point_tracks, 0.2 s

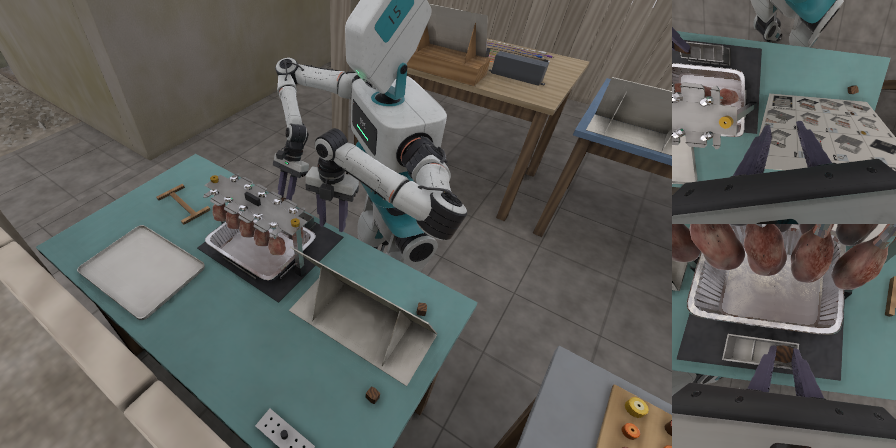R -195 -91 1519, -22 87 44, -80 -42 43, 29. L -10 -1 1123, 0 71 70, 93 26 -27, 47. Base. Camera 1091, -1 -71 -70
0: (288.8, 169.3, 1.466)
1: (288.2, 201.4, 1.508)
2: (278.5, 196.4, 1.529)
10: (331.1, 189.3, 1.039)
11: (342.7, 225.6, 1.114)
12: (320.6, 219.4, 1.132)
base: (0.000, 0.000, 0.000)

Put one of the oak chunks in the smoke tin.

0: (289.1, 169.4, 1.466)
1: (287.5, 201.0, 1.510)
2: (279.7, 196.9, 1.527)
10: (331.1, 189.2, 1.039)
11: (342.8, 225.6, 1.114)
12: (320.6, 219.3, 1.132)
